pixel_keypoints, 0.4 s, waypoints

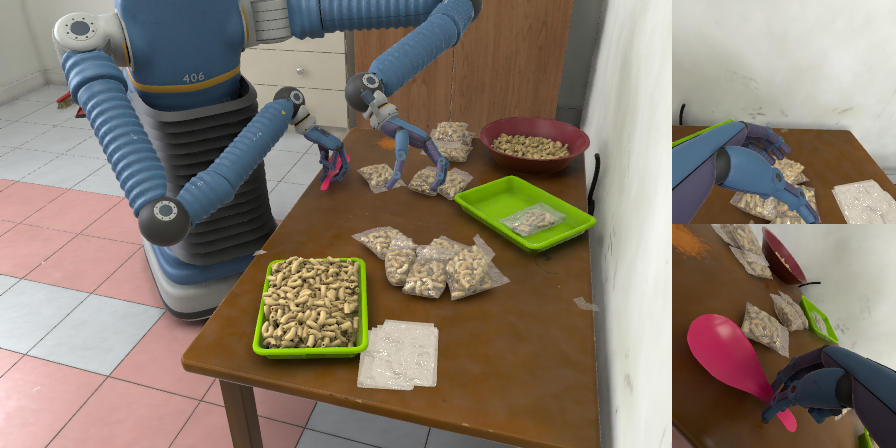R -21 -134 1673, 2 90 44, 97 8 -22, 19, tips 15 24 145, 24 58 142, 6 57 142, -9 34 58. L 159 -85 1237, -1 98 -22, -100 -1 0, 80, tips 14 6 142, 23 -89 142, 6 -89 142, -11 -89 137. Camera 1225, -5 -85 -53

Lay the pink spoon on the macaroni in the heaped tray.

R490360496487421495495422497t501513500i499495498m501495498r499502499 L573359500549439500599440500t500500500i500500500m500500500r500500500
